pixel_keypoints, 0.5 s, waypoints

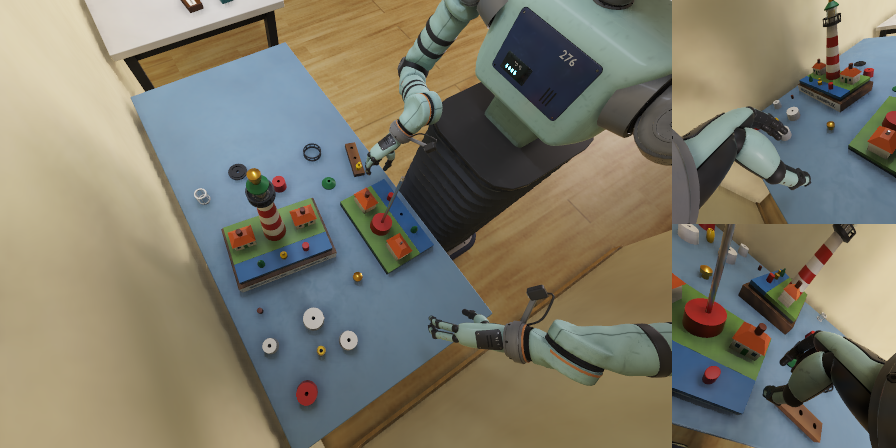R 118 -154 858, -2 48 88, -95 27 -17, 22, tips 13 15 104, 13 64 105, 6 36 62. L 229 188 605, -15 -4 99, 97 -21 14, 59, tips 13 -3 105, 18 -75 106, 4 -75 105. Base. Camera 819, 5 -39 -92

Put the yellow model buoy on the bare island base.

R529355544531394544515398545t500501500i500500500m500501499 L651676500629631499595645501t500500500i500500500m500500500 B500500500
